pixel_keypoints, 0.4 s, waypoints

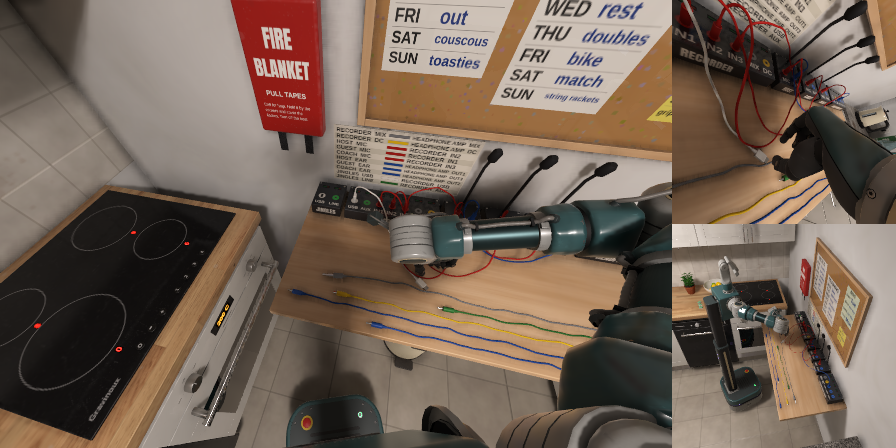R 220 104 594, 13 71 69, 76 -52 39, 11, tips 15 28 124, 15 66 125, 7 43 74, -10 40 66, -21 40 59. Base. Head -7 52. Camera 1537, 0 -62 -78

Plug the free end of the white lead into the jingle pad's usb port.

R596524528586576528592567522t500501500i499499500m500500499r500500499l499500499 B500500501
